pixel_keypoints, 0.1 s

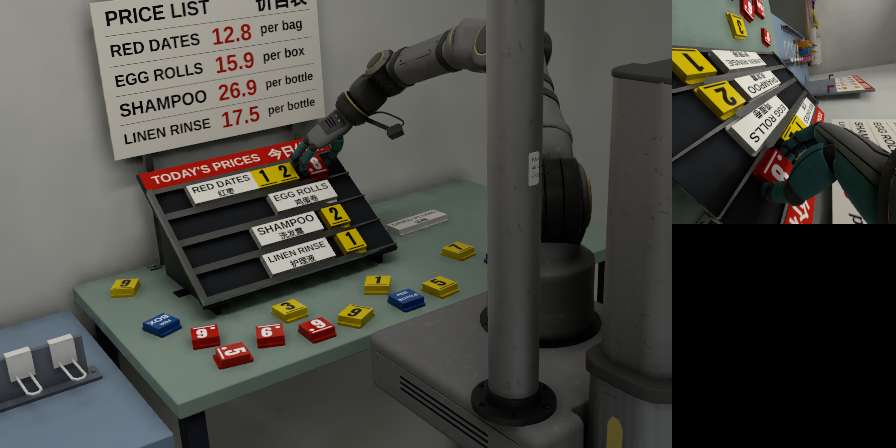R -39 -104 1526, -24 63 74, -84 24 -48, 35, tips 13 14 104, 18 61 105, 3 62 105. Base. Camera 574, -7 -94 -34

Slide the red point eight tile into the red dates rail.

R489344498484411496464419500t501516498i499492498m500496499
